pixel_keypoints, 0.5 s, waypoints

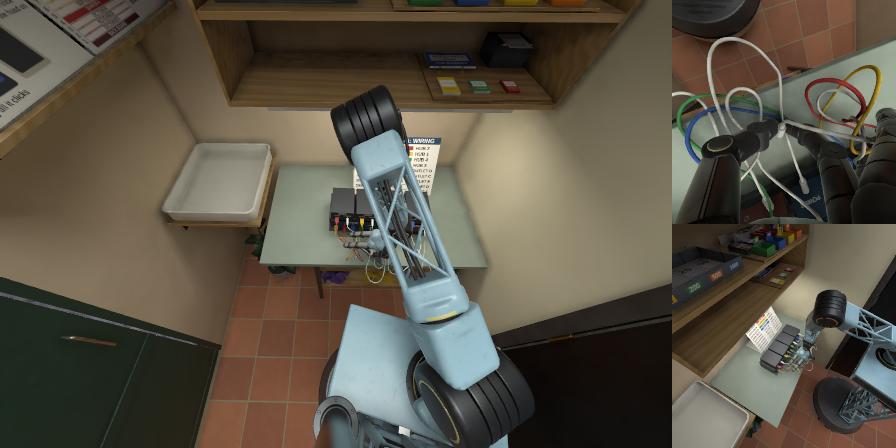R 161 130 1078, -24 45 86, -89 -45 -1, 4, tips 0 -19 175, 30 119 162, 0 9 179, -30 119 162. Base. Camera 1000, 0 -55 -83

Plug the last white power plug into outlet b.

R545526500535542500533540500t500530485i500485510m500454467r500486509 B500500500
